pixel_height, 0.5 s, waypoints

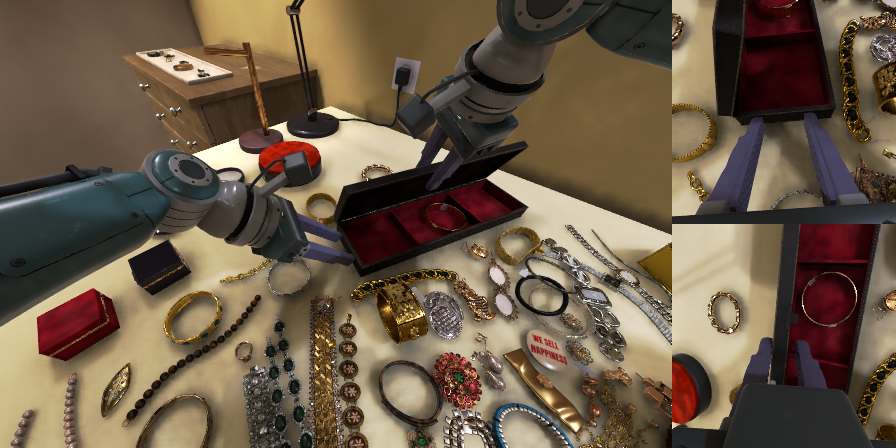R 144 200 297, 2 91 41, 36 38 -85, 23. L 6 288 222, 65 71 27, 38 0 -92, 40. Camera 312, 0 73 69, 100 0 0

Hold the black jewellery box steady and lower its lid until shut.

R437205078506500503524 L339246023500500500500
